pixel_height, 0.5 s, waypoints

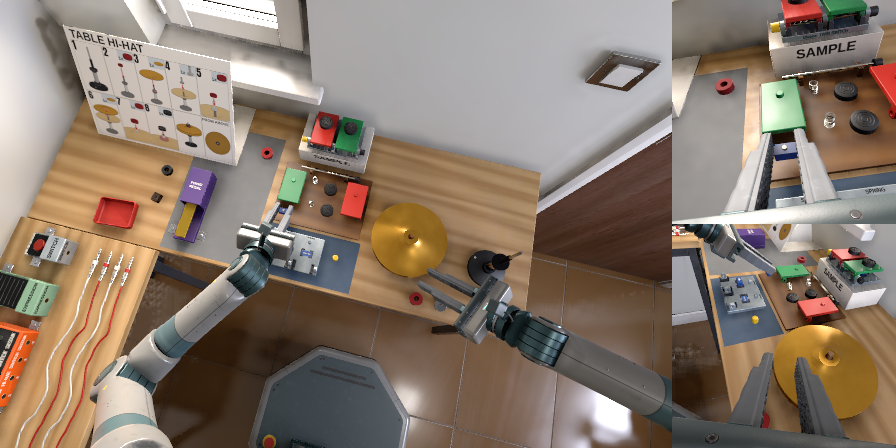R 218 897 128, -61 60 51, 64 0 77, 26. L -130 1003 329, 19 61 77, 97 0 -25, 25. Base. Camera 1051, 1 96 28, 100 -1 0

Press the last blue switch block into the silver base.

R428279154 L300238083491500508475 B500500500
